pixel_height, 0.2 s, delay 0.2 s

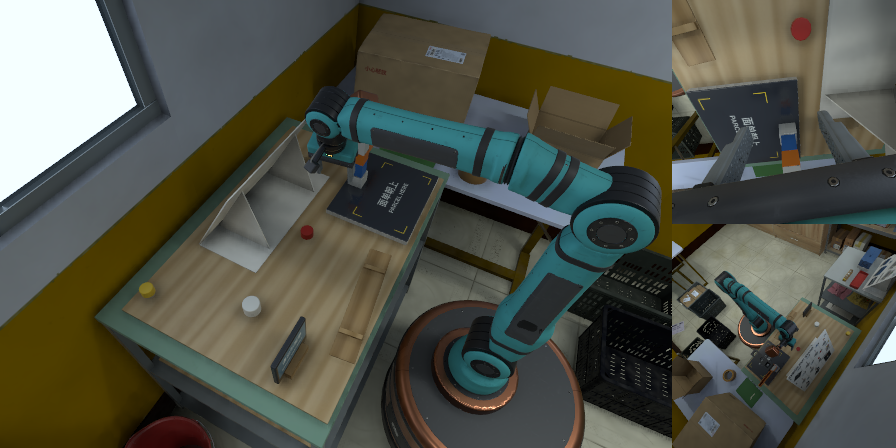R 24 735 764, 8 97 22, -94 0 33, 74. Base. Camera 959, 3 78 63, 100 -4 0

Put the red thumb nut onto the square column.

R310207120478486507500 B500500500
